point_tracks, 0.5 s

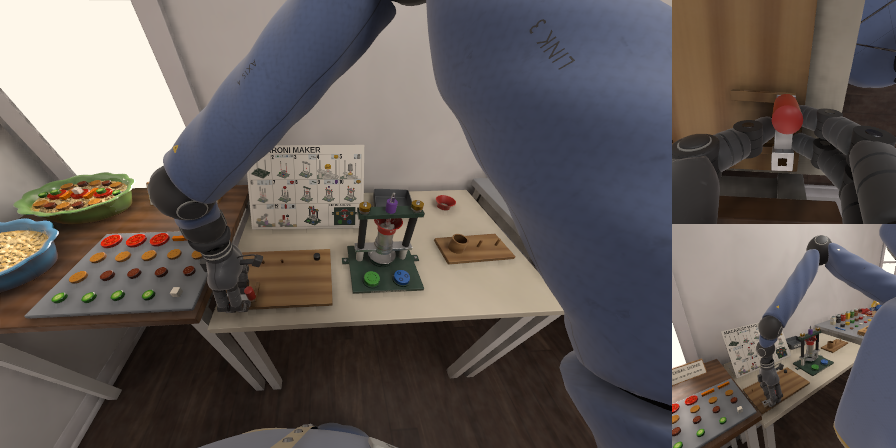R -254 195 605, 0 74 67, 6 67 -74, 14, tips 0 -19 176, 15 18 178, -15 18 178. Head 8 42. Camera 587, 0 -74 -67
0: (226.6, 268.3, 0.524)
1: (242.4, 289.7, 0.617)
2: (239.2, 301.2, 0.592)
3: (0.000, -0.019, 0.176)
4: (0.015, 0.018, 0.178)
5: (-0.015, 0.018, 0.178)
head: (0.139, 0.730)

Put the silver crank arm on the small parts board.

0: (226.6, 268.3, 0.524)
1: (243.2, 287.0, 0.623)
2: (238.3, 304.2, 0.585)
3: (0.000, -0.027, 0.176)
4: (0.015, 0.026, 0.178)
5: (-0.015, 0.026, 0.178)
